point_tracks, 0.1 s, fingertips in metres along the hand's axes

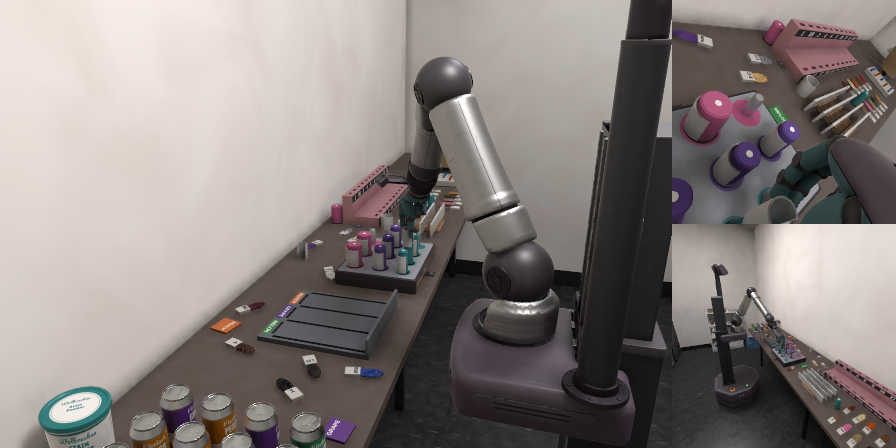R 197 17 1474, 5 94 33, -10 -33 94, 24, tips 15 27 124, 23 66 125, 6 66 125, -10 43 56, -22 42 51. Base. Camera 642, -3 -94 -33
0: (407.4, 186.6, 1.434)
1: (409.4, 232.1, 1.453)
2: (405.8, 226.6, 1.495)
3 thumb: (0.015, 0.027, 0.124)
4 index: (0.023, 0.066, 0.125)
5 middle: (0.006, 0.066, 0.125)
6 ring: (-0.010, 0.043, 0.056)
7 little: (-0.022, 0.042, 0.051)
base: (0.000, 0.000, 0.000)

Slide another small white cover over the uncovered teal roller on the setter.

0: (407.5, 195.2, 1.441)
1: (408.9, 239.4, 1.468)
2: (406.5, 235.6, 1.495)
3 thumb: (0.017, 0.047, 0.118)
4 index: (0.022, 0.057, 0.123)
5 middle: (0.006, 0.055, 0.121)
7 little: (-0.021, 0.042, 0.051)
